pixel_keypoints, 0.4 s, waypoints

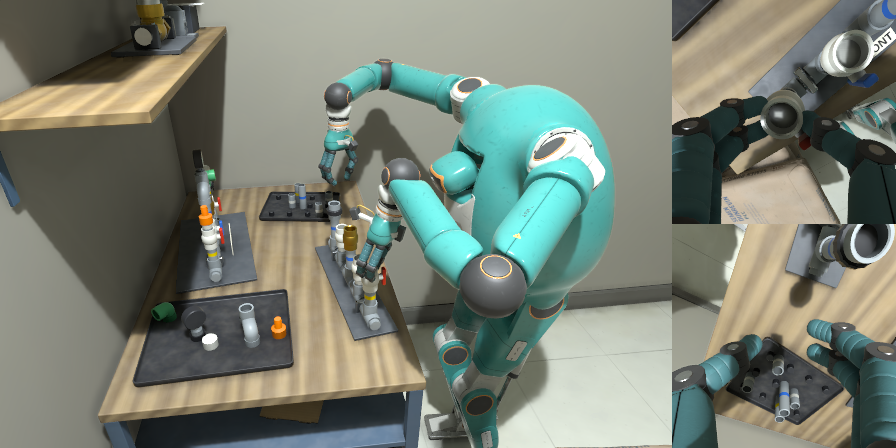R 10 -137 1347, 2 87 49, -81 30 -50, 38, tips 0 -28 145, 12 27 147, -12 27 146. L 80 101 1018, -20 82 53, 51 -38 77, 23, tips 0 20 144, 12 -21 146, -12 -19 146. Base. Camera 745, -3 -87 -49

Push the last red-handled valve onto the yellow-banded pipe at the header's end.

R502370500509426498496433502t500501500i500500500m500500500 L548505504538566499532575509t500470485i500524491m500523490 B500500500
